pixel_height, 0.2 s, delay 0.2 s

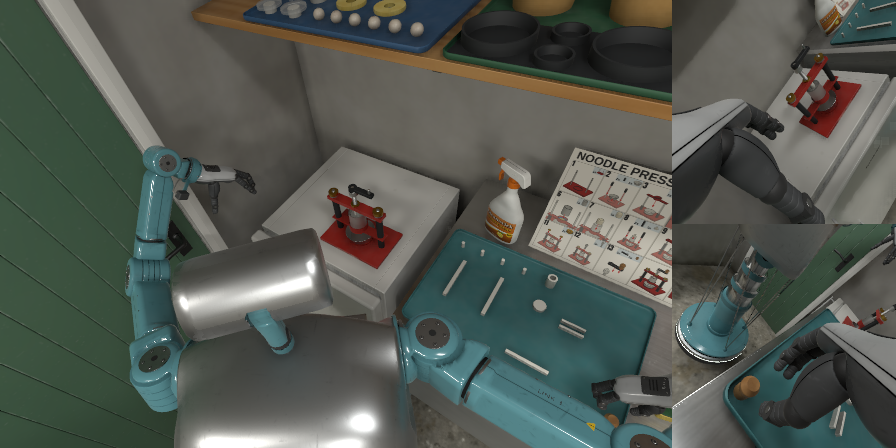R 445 912 215, 0 100 0, -93 0 38, 40, tips 15 19 124, 24 74 125, 6 75 125. L -397 715 732, 0 100 0, -84 0 -54, 96, tips 15 12 123, 21 -106 124, 4 -106 125. Base. Camera 986, -12 76 64, 99 15 0

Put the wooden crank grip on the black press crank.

R613417047500499499499t500501500i500500500m500500500 L233199271 B500500500
